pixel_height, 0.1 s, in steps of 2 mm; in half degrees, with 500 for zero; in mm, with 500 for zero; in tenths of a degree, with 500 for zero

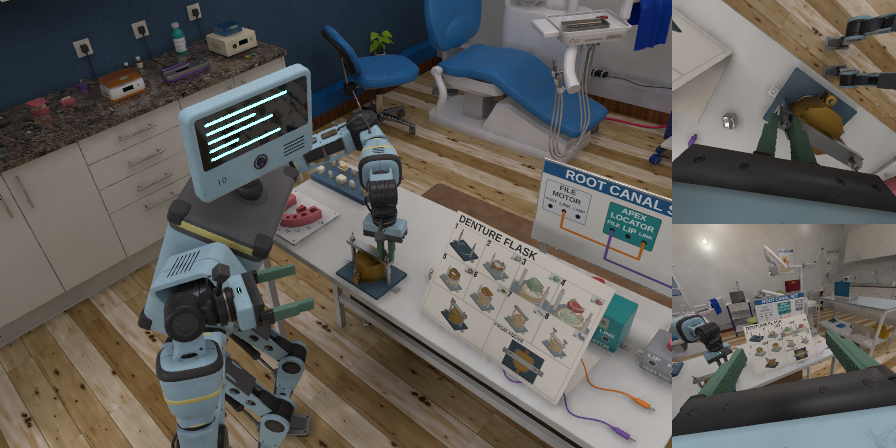R -137 695 730, 94 7 35, 35 -13 -93, 110. L 48 1000 1152, 1 100 0, -90 1 43, 17. Base. Camera 1969, -6 61 79, 100 9 0

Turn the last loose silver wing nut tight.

R296286637 L386254485501537499499
